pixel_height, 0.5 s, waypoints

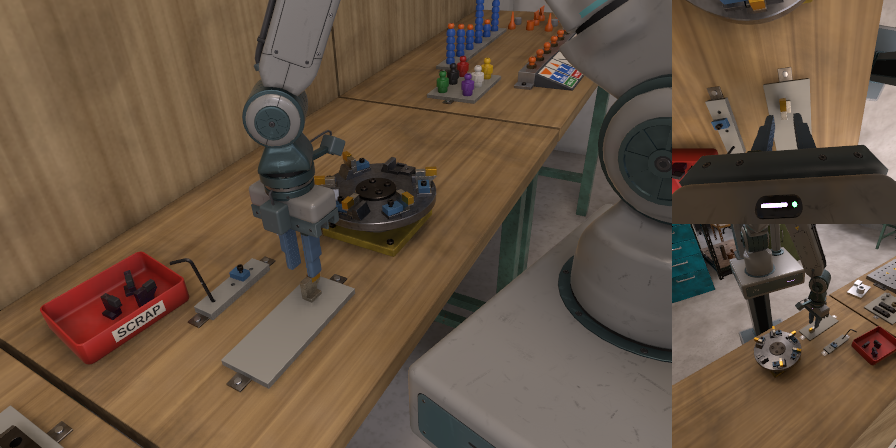R -91 453 596, 1 100 -1, 81 -2 -59, 27. Base. Camera 525, -5 55 83, 100 10 0

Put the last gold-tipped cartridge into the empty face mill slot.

R308275043500502500500 B500500500
